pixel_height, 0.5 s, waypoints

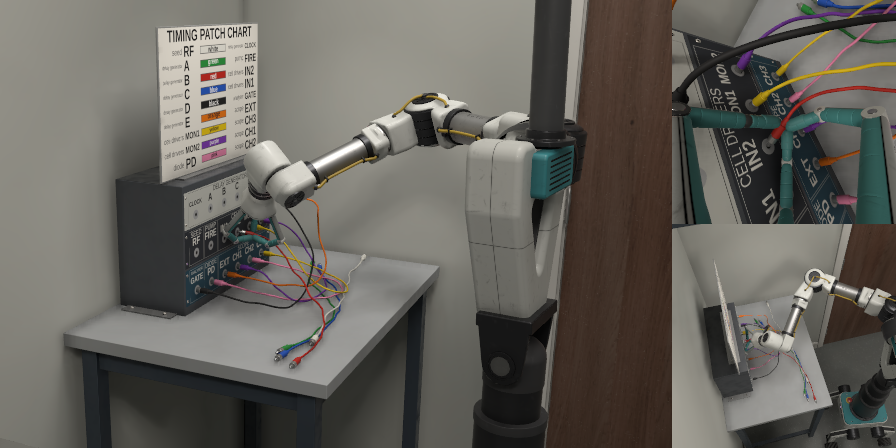R -182 558 1905, -17 75 63, -3 64 -77, 6, tips 0 -12 167, 5 6 166, -5 8 166. Base. Camera 656, 1 26 97, 100 -2 0

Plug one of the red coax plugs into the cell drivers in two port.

R248237108501498503494t500509495i495495496m504493496 B500500500
